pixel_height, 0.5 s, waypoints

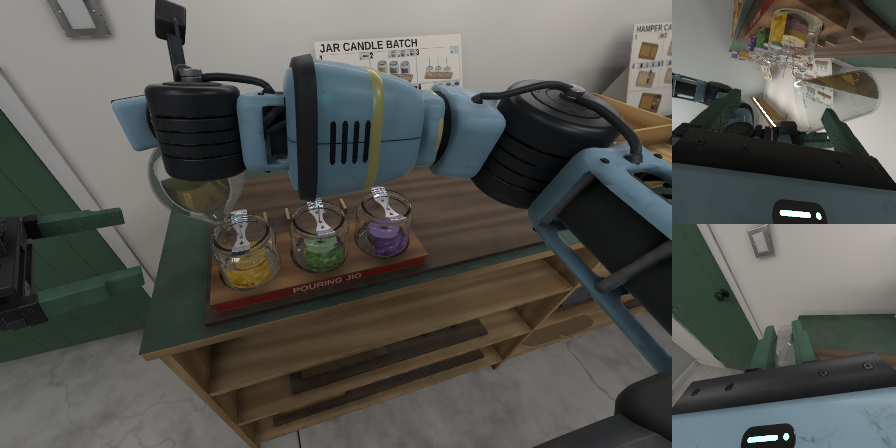R -233 141 395, -58 18 80, 81 0 59, 22. L -243 230 217, 76 25 60, -62 0 79, 108. Base. Head -16 42. Camera 404, 0 68 74, 100 0 0

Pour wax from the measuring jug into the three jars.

R165106260497500498478 L118244174 E501500
